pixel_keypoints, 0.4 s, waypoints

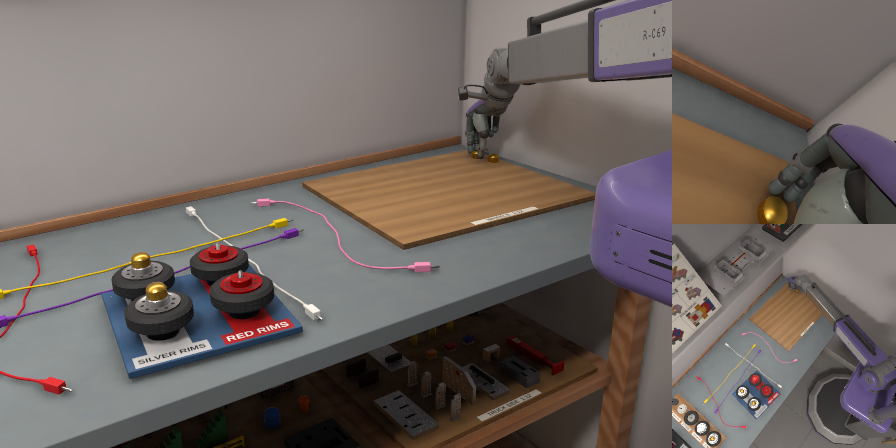R 316 -166 1513, 3 93 37, -14 -36 92, 27, tips 15 25 122, 24 65 123, 7 69 123, -9 31 78, -18 32 70. Base. Camera 447, -3 -93 -37

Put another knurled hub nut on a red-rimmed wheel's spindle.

R641310500642393504637387497t502510498i500494499m499494498r500500499l500500500 B500500500
